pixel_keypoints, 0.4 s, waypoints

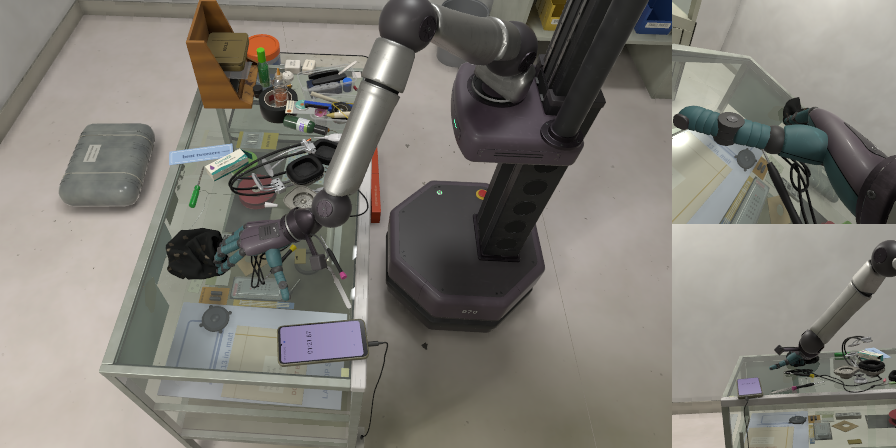R -182 93 1027, -34 59 73, -93 -9 -37, 95, tips 119 -3 46, 21 106 124, 4 108 125, -12 102 122, -29 103 103. Camera 1631, 0 -58 -81

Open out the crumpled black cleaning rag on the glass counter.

R389516503405566501353564503t500500500i500499500m500498501r500500500l501501499
